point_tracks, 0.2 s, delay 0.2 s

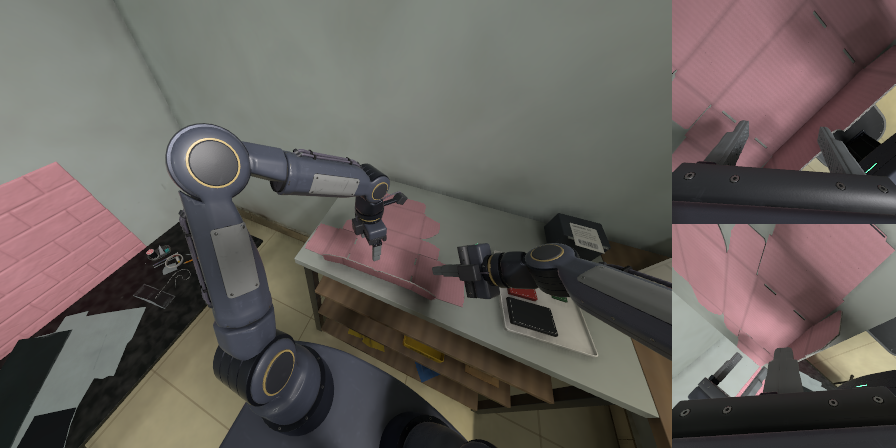R 261 118 569, -50 18 85, 13 98 -13, 0. L 100 61 657, 12 68 72, 27 68 -68, 80. Base. Camera 619, 0 -67 -75
0: (489.0, 269.2, 0.467)
1: (437.1, 265.6, 0.570)
2: (438.6, 273.6, 0.567)
10: (368.8, 215.0, 0.570)
11: (375.9, 257.2, 0.623)
12: (363.1, 231.8, 0.691)
base: (0.000, 0.000, 0.000)

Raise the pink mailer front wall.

0: (514.8, 264.1, 0.483)
1: (455.7, 259.6, 0.574)
2: (455.3, 267.2, 0.567)
10: (361.6, 220.8, 0.546)
11: (363.4, 265.6, 0.597)
12: (367.9, 237.0, 0.663)
